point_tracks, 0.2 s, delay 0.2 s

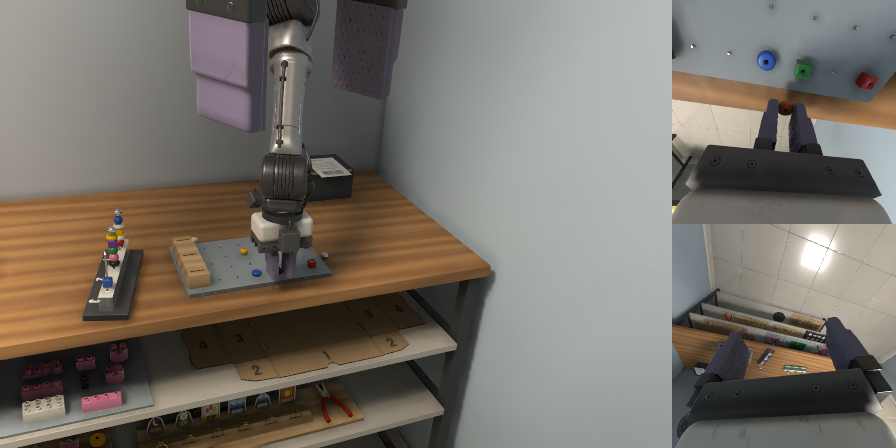R -17 -75 344, -8 90 43, -62 29 -73, 94. L -98 79 1128, -8 90 43, 91 -11 39, 17. Base. Camera 610, 8 -90 -43
0: (317.7, -178.6, 0.292)
1: (365.0, 70.3, 0.385)
2: (222.6, 99.7, 0.302)
10: (281.8, 205.6, 1.076)
11: (288.9, 266.4, 1.135)
12: (269.0, 269.3, 1.120)
base: (0.000, 0.000, 0.000)

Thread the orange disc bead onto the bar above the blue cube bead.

0: (316.4, -179.4, 0.291)
1: (363.9, 70.1, 0.385)
2: (221.0, 99.2, 0.302)
10: (228.0, 193.4, 1.033)
11: (233.2, 257.9, 1.088)
12: (221.6, 259.4, 1.080)
